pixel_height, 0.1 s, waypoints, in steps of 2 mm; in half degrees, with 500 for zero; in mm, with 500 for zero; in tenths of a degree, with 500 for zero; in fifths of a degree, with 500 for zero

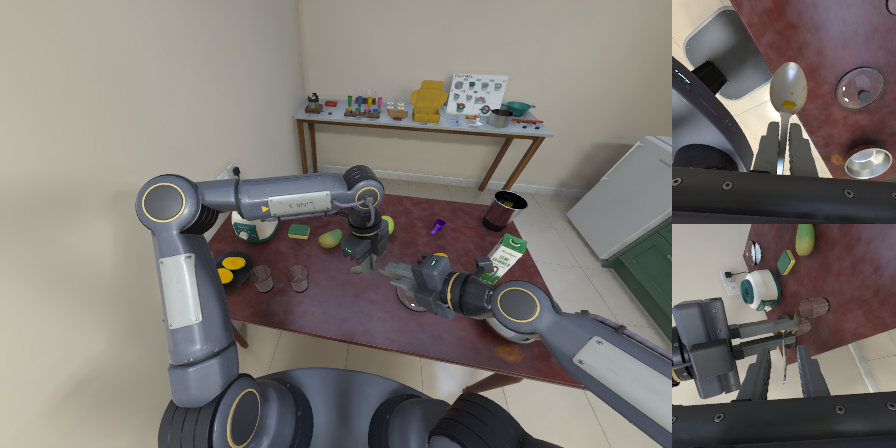R 127 425 259, -59 56 59, 41 83 -38, 26. L 80 471 307, 14 98 -13, 68 0 73, 10. Base. Head 6 46. Camera 1583, 0 72 70, 100 0 0

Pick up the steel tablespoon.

R387272574501501500500 L368266556500500500490 B500500500 E499500
